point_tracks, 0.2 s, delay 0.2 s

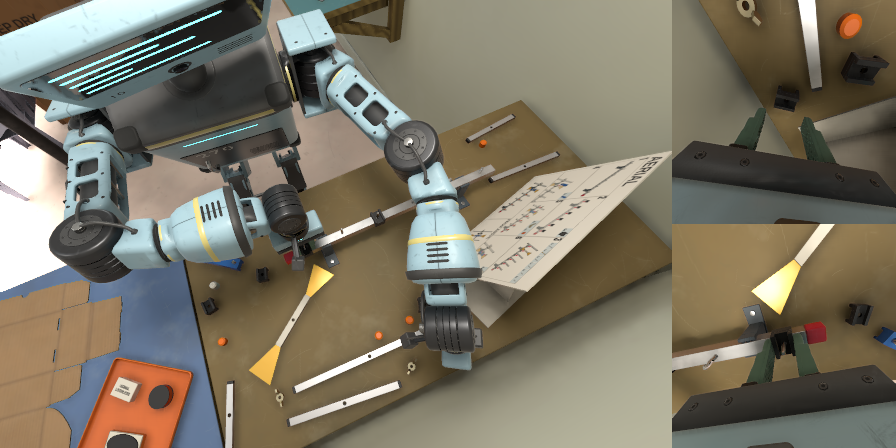R -77 58 744, 9 41 91, -91 40 -9, 27. L 269 253 648, 42 42 80, 13 -91 40, 50. Base. Camera 779, -9 -41 -91
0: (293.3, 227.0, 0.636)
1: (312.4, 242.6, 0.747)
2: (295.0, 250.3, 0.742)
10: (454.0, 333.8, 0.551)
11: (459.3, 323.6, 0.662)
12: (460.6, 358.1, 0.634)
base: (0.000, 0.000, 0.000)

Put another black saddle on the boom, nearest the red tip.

0: (293.4, 227.3, 0.637)
1: (314.6, 242.0, 0.749)
2: (293.1, 251.3, 0.744)
